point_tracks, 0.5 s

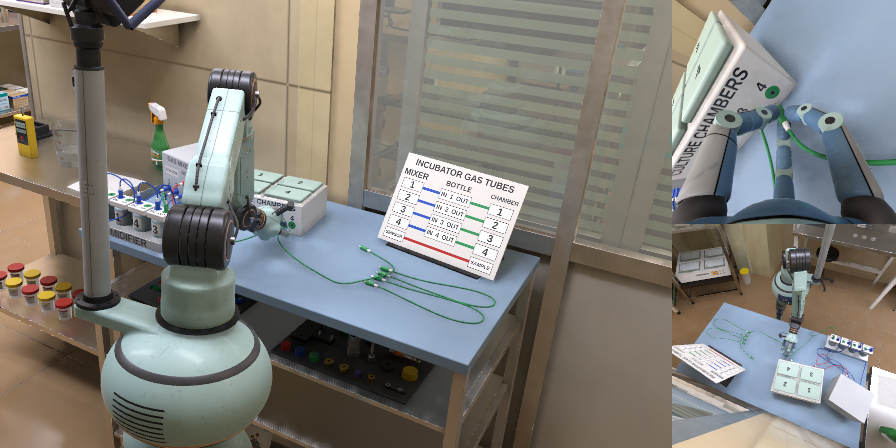R -152 14 1989, 39 17 91, -7 99 -15, 8, tips 0 -14 145, 9 5 145, -10 6 146. Base. Camera 897, 5 -91 -42
0: (261.8, 220.9, 1.880)
1: (282.3, 223.3, 1.991)
2: (281.6, 232.8, 1.987)
3: (0.000, -0.014, 0.145)
4: (0.009, 0.005, 0.145)
5: (-0.010, 0.006, 0.146)
base: (0.000, 0.000, 0.000)

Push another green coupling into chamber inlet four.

0: (263.3, 220.9, 1.886)
1: (283.8, 223.0, 1.997)
2: (283.0, 232.9, 1.992)
3: (0.000, 0.002, 0.136)
4: (-0.017, -0.003, 0.127)
5: (0.017, -0.007, 0.127)
